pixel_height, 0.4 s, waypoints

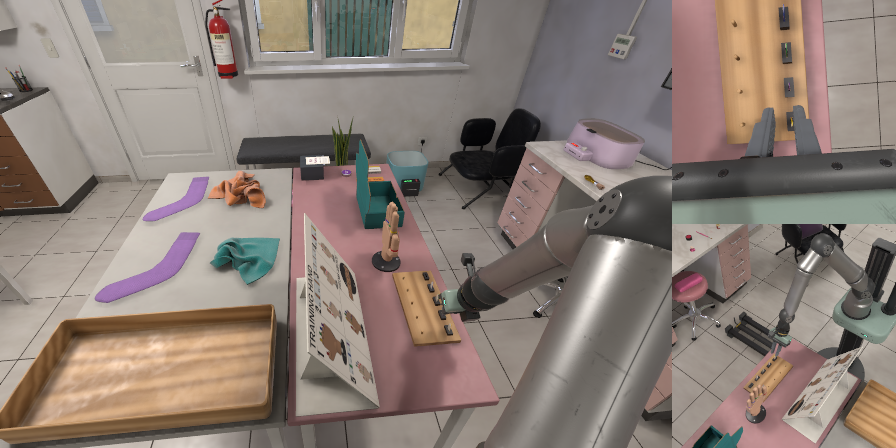R 302 695 525, -5 91 42, 100 1 10, 18. Camera 794, 0 62 79, 100 0 0

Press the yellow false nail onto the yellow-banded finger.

R453319075500500500500
